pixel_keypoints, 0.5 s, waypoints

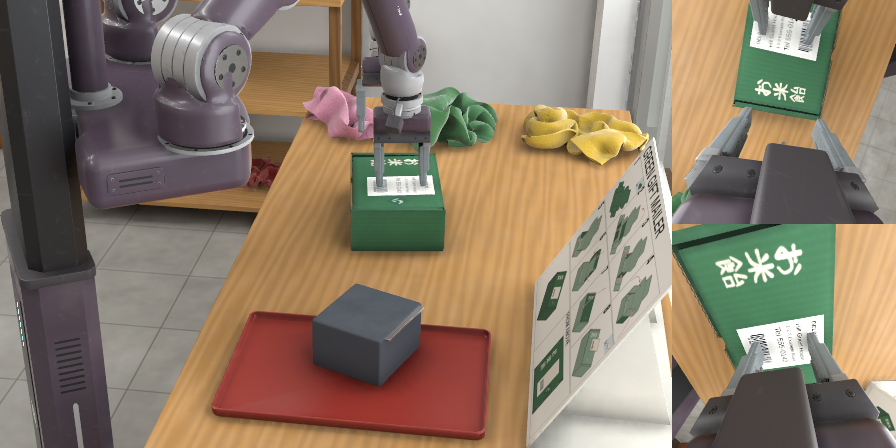R 112 -81 1930, 2 89 45, 100 -1 -1, 64. L 96 -180 2047, 0 100 3, -100 0 1, 88. Base. Camera 896, 0 -89 -45

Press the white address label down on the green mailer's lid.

R563328499558425498569425499 L551254500 B500500500
